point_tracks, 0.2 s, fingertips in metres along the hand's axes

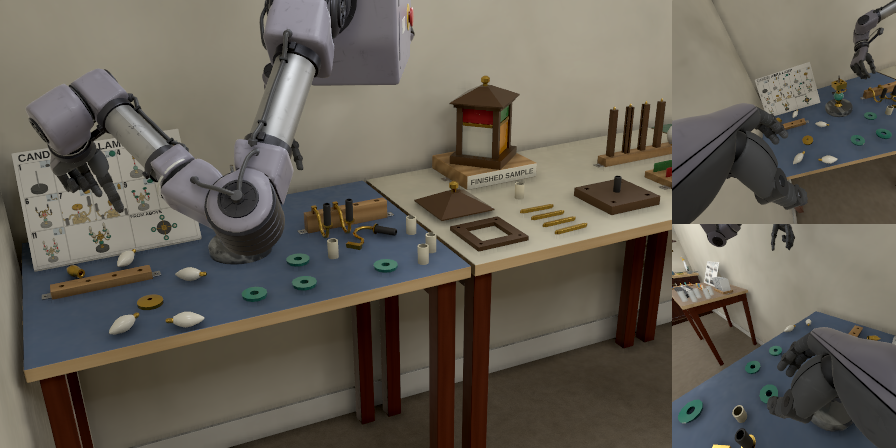R -111 -136 1883, 48 88 -4, -68 34 -65, 39, tips 15 20 124, 23 74 125, 5 74 125, -11 40 66, -27 37 60. L -384 -48 1302, 30 77 56, 52 36 -77, 74, tips 15 -2 125, 24 -91 126, 5 -91 126, -11 -40 66, -27 -37 59. Base. Camera 831, -5 -92 -40
0: (266.6, 124.6, 1.887)
1: (298.3, 163.9, 1.902)
2: (281.1, 171.0, 1.864)
3 thumb: (0.015, 0.020, 0.124)
4 index: (0.023, 0.074, 0.125)
5 middle: (0.005, 0.074, 0.125)
6 ring: (-0.011, 0.040, 0.066)
7 little: (-0.027, 0.037, 0.060)
10: (73.6, 135.2, 1.235)
11: (116.7, 203.9, 1.266)
12: (100.2, 185.4, 1.338)
13 thumb: (0.015, -0.002, 0.125)
14 index: (0.024, -0.091, 0.126)
15 middle: (0.005, -0.091, 0.126)
16 ring: (-0.011, -0.040, 0.066)
17 little: (-0.027, -0.037, 0.059)
base: (0.000, 0.000, 0.000)

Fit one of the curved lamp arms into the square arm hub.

0: (279.8, 137.6, 1.914)
1: (313.1, 174.5, 1.926)
2: (297.2, 182.1, 1.887)
4 index: (0.023, 0.074, 0.126)
5 middle: (0.005, 0.073, 0.126)
10: (73.6, 135.3, 1.235)
11: (116.8, 204.0, 1.266)
12: (100.3, 185.5, 1.339)
14 index: (0.025, -0.091, 0.126)
